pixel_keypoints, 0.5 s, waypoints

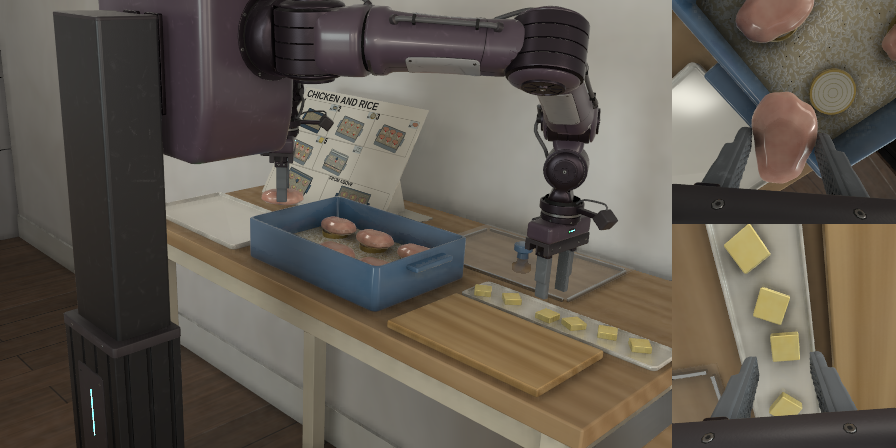R 362 106 1292, -2 95 32, -78 18 -60, 44. L -109 -66 1578, -2 95 31, 0 31 -95, 55. Base. Camera 560, 2 -95 -31

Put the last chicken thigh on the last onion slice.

R721492500 L460396471447490478471479466 B500500500
